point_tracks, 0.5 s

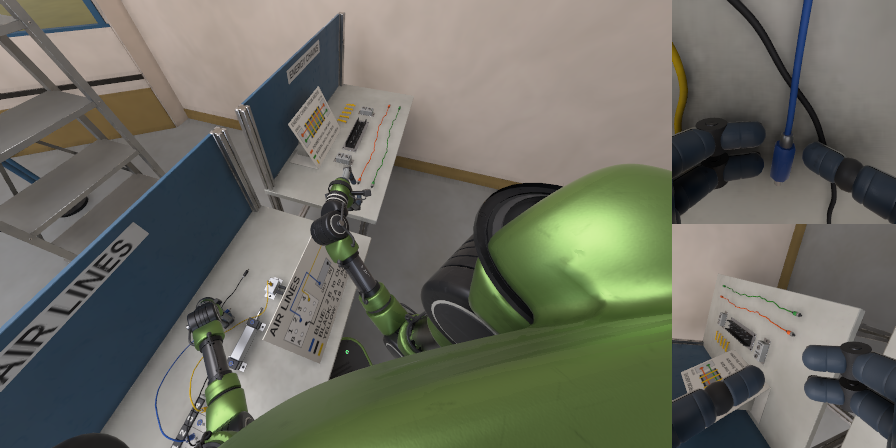R 65 -118 734, 42 -27 87, 17 96 22, 24, tips 0 -21 129, 12 20 130, -12 20 131. L -445 362 898, 4 50 87, -77 -54 34, 23, tips 0 21 128, 12 -20 130, -12 -20 131. Base. Camera 949, 0 -55 -84
0: (340.3, 192.9, 0.630)
1: (353.8, 180.4, 0.729)
2: (355.9, 193.8, 0.739)
3: (0.000, -0.021, 0.129)
4: (0.012, 0.020, 0.130)
5: (-0.012, 0.020, 0.131)
10: (208.4, 308.3, 0.794)
11: (220.9, 309.6, 0.905)
12: (227.4, 316.9, 0.891)
13: (0.000, 0.021, 0.128)
14: (0.012, -0.020, 0.130)
15: (-0.012, -0.020, 0.131)
base: (0.000, 0.000, 0.000)

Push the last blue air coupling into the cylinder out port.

0: (340.0, 192.8, 0.630)
1: (353.6, 180.3, 0.729)
2: (355.7, 193.7, 0.739)
10: (209.2, 309.0, 0.798)
11: (222.7, 311.5, 0.908)
12: (227.3, 316.7, 0.897)
13: (0.000, 0.015, 0.130)
14: (0.012, -0.013, 0.130)
15: (-0.012, -0.012, 0.131)
